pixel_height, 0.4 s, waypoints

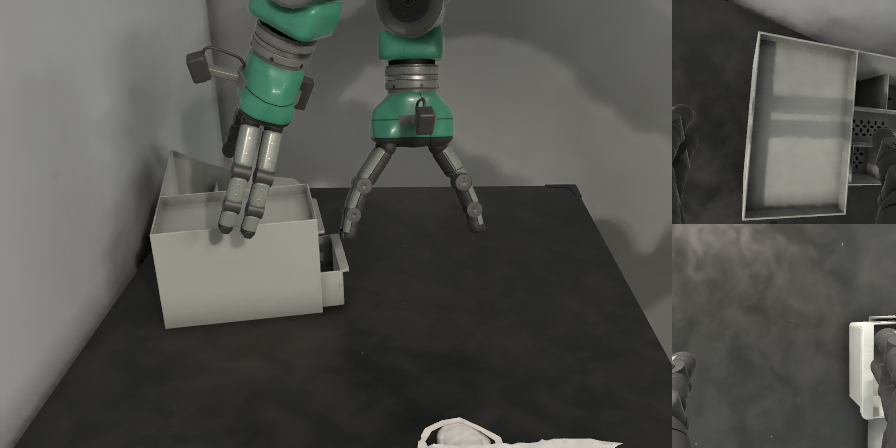R 71 353 764, -3 96 -28, -99 -7 -13, 126, tips 0 -75 145, 12 74 147, -12 74 147. L -120 280 731, -40 91 13, -16 -21 97, 126, tips 0 75 146, 12 -74 147, -12 -74 147. Camera 441, -2 42 91, 100 5 0

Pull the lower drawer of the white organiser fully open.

R392230071500502500499t500500500i500500500m500500500 L229195135500503500499t500496500i500504500m500504500
